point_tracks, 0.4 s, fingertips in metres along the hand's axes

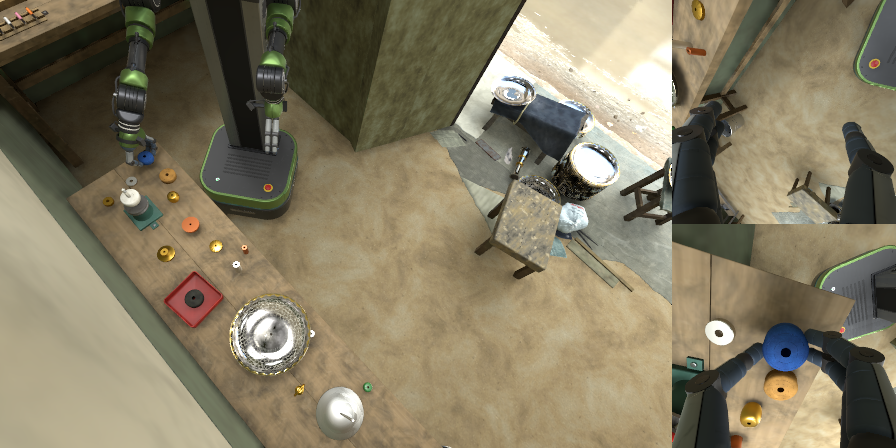R -672 -234 1324, -9 40 91, 41 -82 40, 41, tips 0 -29 145, 12 30 146, -12 30 146. L -210 -290 1276, -10 75 65, 0 -65 76, 126, tips 0 75 145, 12 -74 147, -12 -74 147. Base. Camera 1226, 9 -40 -91
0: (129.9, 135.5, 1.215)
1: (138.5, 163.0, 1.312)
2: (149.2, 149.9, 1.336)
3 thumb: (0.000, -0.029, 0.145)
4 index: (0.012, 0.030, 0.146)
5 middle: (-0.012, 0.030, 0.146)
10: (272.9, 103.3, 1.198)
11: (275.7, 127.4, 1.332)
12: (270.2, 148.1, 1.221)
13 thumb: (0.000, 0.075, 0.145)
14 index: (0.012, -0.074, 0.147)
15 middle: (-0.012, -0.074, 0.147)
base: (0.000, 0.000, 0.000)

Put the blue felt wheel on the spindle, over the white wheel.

0: (116.9, 133.5, 1.122)
1: (128.9, 161.6, 1.222)
2: (137.3, 150.7, 1.241)
3 thumb: (0.000, -0.020, 0.143)
4 index: (0.012, 0.023, 0.145)
5 middle: (-0.012, 0.023, 0.145)
10: (272.9, 103.2, 1.198)
11: (275.7, 127.3, 1.332)
12: (270.2, 148.1, 1.221)
